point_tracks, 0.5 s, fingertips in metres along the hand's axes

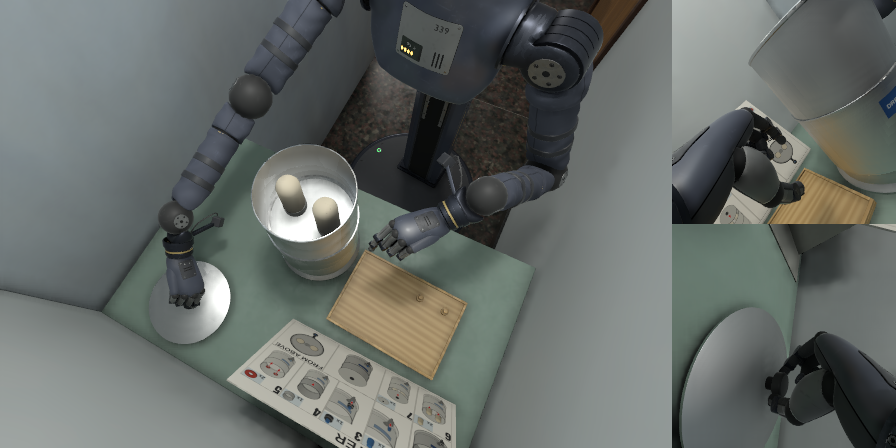R -369 180 970, -46 61 65, 56 77 -32, 14, tips 15 27 124, 15 67 125, 6 44 70, -10 40 62, -21 40 56. L 106 42 839, -42 48 77, 84 -14 53, 36, tips 15 -12 125, 15 -81 126, 7 -44 74, -10 -41 66, -21 -39 60. Base. Camera 995, -6 -34 -94
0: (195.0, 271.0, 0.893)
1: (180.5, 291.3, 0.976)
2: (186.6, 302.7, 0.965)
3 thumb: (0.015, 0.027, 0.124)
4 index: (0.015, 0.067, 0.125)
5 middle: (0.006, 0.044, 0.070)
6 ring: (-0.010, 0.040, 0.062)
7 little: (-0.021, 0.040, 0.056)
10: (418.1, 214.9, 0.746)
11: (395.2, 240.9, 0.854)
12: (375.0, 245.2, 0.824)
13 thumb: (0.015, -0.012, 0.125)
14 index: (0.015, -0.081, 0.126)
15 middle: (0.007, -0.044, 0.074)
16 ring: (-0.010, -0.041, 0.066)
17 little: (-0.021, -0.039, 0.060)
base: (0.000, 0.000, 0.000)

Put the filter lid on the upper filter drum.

0: (190.8, 268.6, 0.870)
1: (177.6, 292.0, 0.951)
2: (181.3, 298.9, 0.945)
3 thumb: (0.017, 0.045, 0.119)
4 index: (0.017, 0.049, 0.119)
5 middle: (0.006, 0.044, 0.064)
6 ring: (-0.009, 0.041, 0.057)
7 little: (-0.021, 0.041, 0.052)
10: (418.2, 214.8, 0.746)
11: (395.3, 240.9, 0.854)
12: (374.9, 245.2, 0.824)
14 index: (0.015, -0.082, 0.126)
